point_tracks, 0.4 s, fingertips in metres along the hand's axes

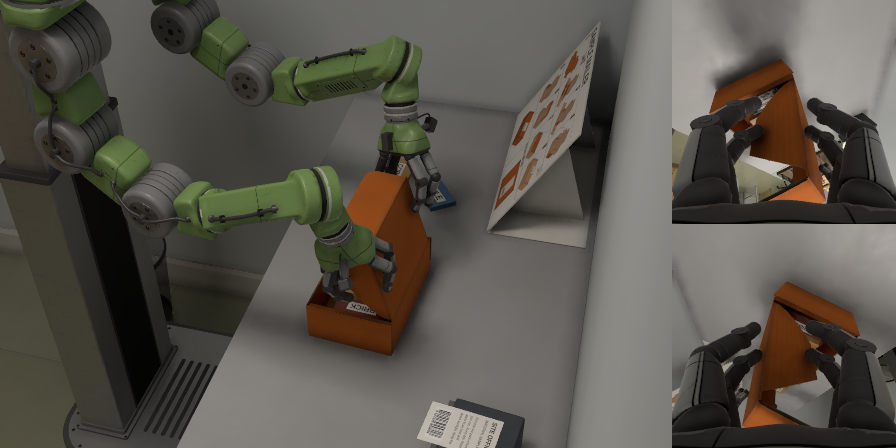R 49 96 1572, 32 55 77, -94 25 21, 49, tips 18 -33 147, 18 32 147, -18 33 147, -18 -35 147. L 130 -44 1729, 10 94 32, 69 17 -70, 50, tips 18 33 147, 18 -33 147, -18 -33 146, -18 34 146. Base. Camera 1253, -4 -76 -65
0: (341.8, 242.2, 1.479)
1: (384.7, 275.7, 1.565)
2: (344.9, 285.7, 1.580)
3 thumb: (0.018, -0.033, 0.147)
4 index: (0.018, 0.032, 0.147)
5 middle: (-0.018, 0.033, 0.147)
6 ring: (-0.018, -0.035, 0.147)
10: (401.7, 134.6, 1.691)
11: (421.1, 201.5, 1.705)
12: (392.4, 195.8, 1.754)
13 thumb: (0.018, 0.033, 0.147)
14 index: (0.018, -0.033, 0.147)
15 middle: (-0.018, -0.033, 0.146)
16 ring: (-0.018, 0.034, 0.146)
base: (0.000, 0.000, 0.000)

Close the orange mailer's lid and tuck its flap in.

0: (332.4, 255.2, 1.505)
1: (377.7, 286.7, 1.588)
2: (339.0, 297.9, 1.604)
5 middle: (-0.018, 0.032, 0.147)
6 ring: (-0.018, -0.032, 0.147)
10: (392.3, 147.9, 1.718)
11: (414.0, 213.1, 1.729)
12: (386.3, 208.4, 1.779)
13 thumb: (0.019, 0.032, 0.147)
15 middle: (-0.018, -0.032, 0.147)
16 ring: (-0.018, 0.033, 0.146)
